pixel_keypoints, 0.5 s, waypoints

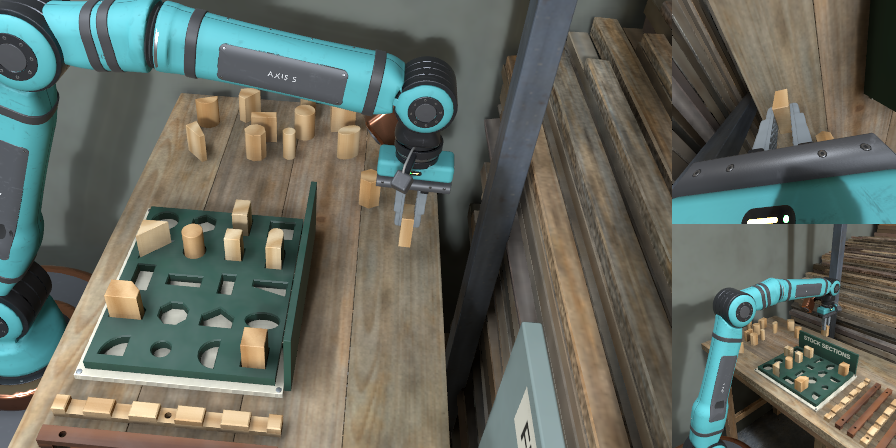R 115 -11 1073, -4 74 67, -99 -11 7, 18. Camera 791, 4 -75 -67

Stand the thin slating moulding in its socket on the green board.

R526340416527443423514441421
